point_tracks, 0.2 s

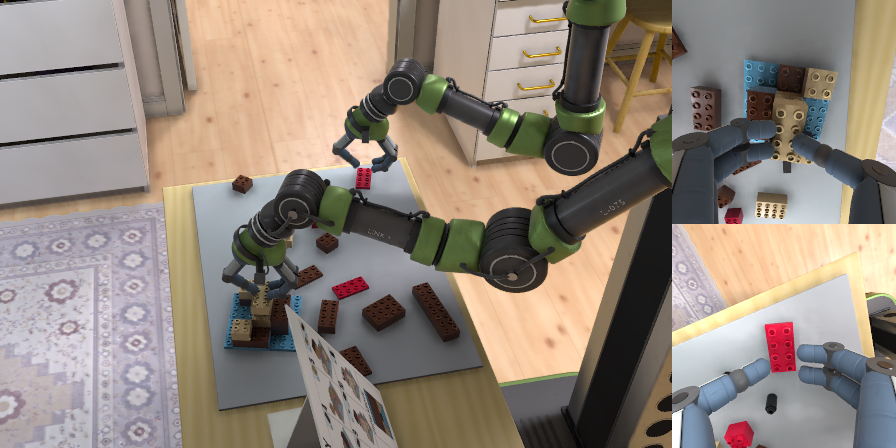R 63 -120 1827, 0 73 69, 100 6 -7, 24, tips 0 -21 129, 12 20 130, -12 20 130. L -128 122 1503, 0 73 69, -100 -1 1, 14, tips 0 16 129, 12 -15 131, -12 -16 131. Base. Camera 1200, 0 -73 -68
0: (366.0, 121.4, 1.744)
1: (354.3, 166.3, 1.828)
2: (374.8, 167.5, 1.825)
3: (0.000, -0.021, 0.129)
4: (0.012, 0.020, 0.130)
5: (-0.012, 0.020, 0.130)
10: (258.1, 243.8, 1.421)
11: (252.3, 292.1, 1.503)
12: (271.9, 292.4, 1.503)
13: (0.000, 0.016, 0.129)
14: (0.012, -0.015, 0.131)
15: (-0.012, -0.016, 0.131)
base: (0.000, 0.000, 0.000)

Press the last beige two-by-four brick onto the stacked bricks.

0: (365.9, 121.4, 1.745)
1: (354.2, 166.3, 1.828)
2: (374.8, 167.5, 1.825)
3: (0.000, -0.020, 0.129)
10: (259.1, 246.7, 1.422)
11: (257.0, 294.7, 1.505)
12: (268.3, 294.9, 1.505)
13: (0.000, 0.007, 0.124)
14: (0.012, -0.008, 0.127)
15: (-0.012, -0.008, 0.127)
